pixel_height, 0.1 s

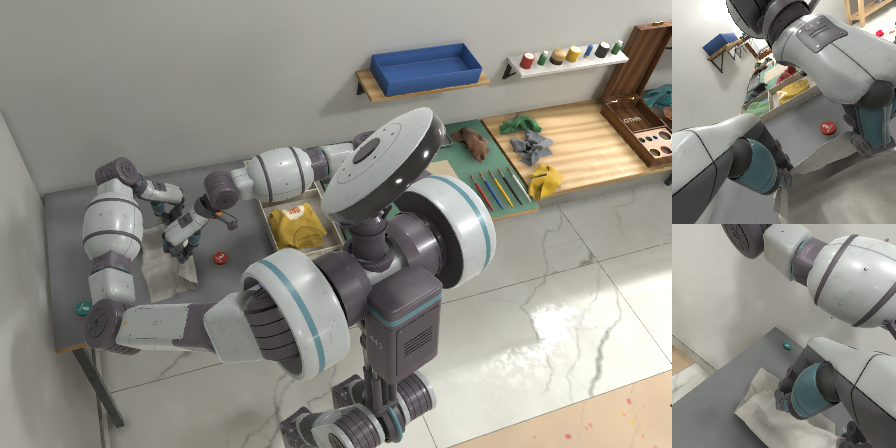R -298 1424 962, -8 100 -4, -89 -9 -45, 0, tips 21 51 153, 30 62 155, 5 62 155. L -355 1428 1094, 0 100 -1, -88 -1 -47, 0, tips 21 -51 154, 30 -65 156, 6 -57 152. Base. Camera 1531, 8 78 61, 99 -10 0

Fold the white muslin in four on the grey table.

R177257103499501503500t504532486i498478490m502489494 L165220100500501501500t504466484i498525489m501505497 B500500500
